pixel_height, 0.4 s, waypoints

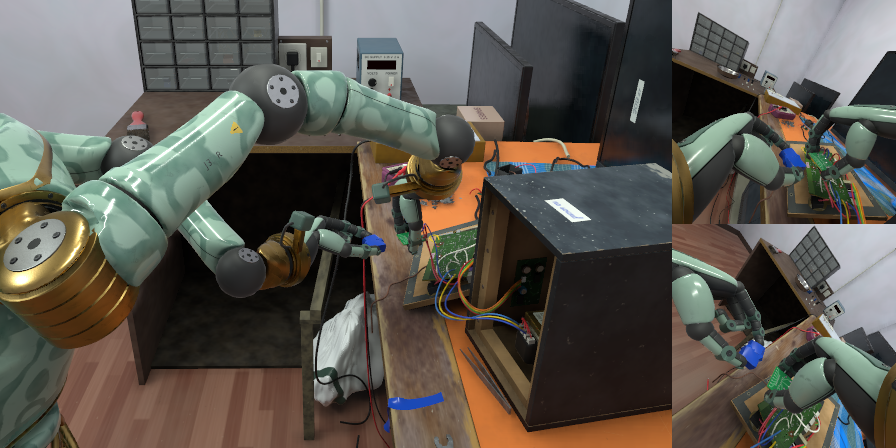R 100 413 745, 5 100 3, -20 -2 98, 20, tips 13 21 104, 18 54 105, 4 54 105. L 45 414 736, 94 27 19, 20 2 -98, 16, tips 13 -20 104, 12 -59 105, 5 -38 53. Camera 517, 0 47 89, 100 0 0

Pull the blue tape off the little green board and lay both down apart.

R419313056496484501485t500520494i499487495m500493497 L381251053499510506485t501484496i503518495m500500500
